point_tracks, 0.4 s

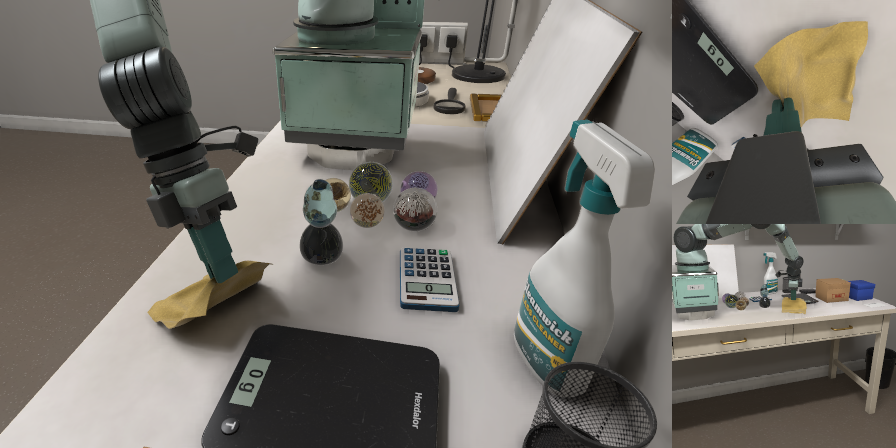R -141 56 572, 28 90 33, -71 -3 70, 2. Camera 425, -2 -84 -54
0: (183.3, 177.2, 0.532)
1: (225.7, 268.8, 0.564)
2: (216.1, 267.0, 0.579)

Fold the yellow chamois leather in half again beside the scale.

0: (153.2, 174.5, 0.572)
1: (205.1, 257.1, 0.579)
2: (199.0, 259.5, 0.595)
